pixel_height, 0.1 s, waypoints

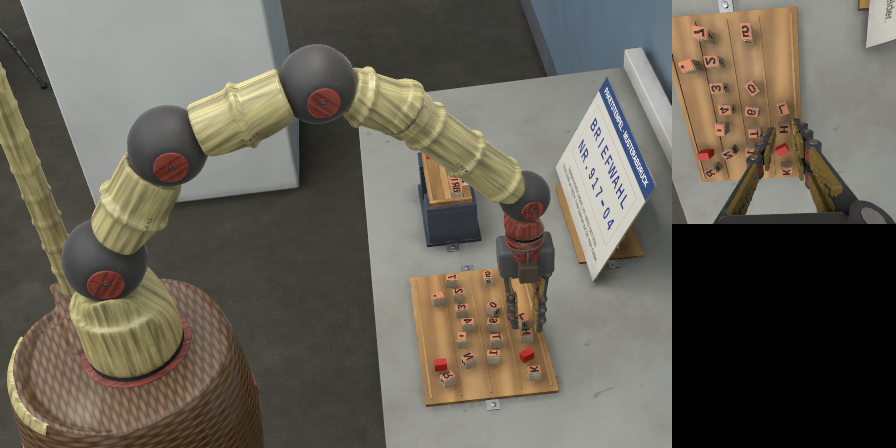R 168 1327 1264, 0 100 0, 100 0 0, 26. Camera 1385, -8 64 76, 99 13 0

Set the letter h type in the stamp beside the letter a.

R525324038500500500500
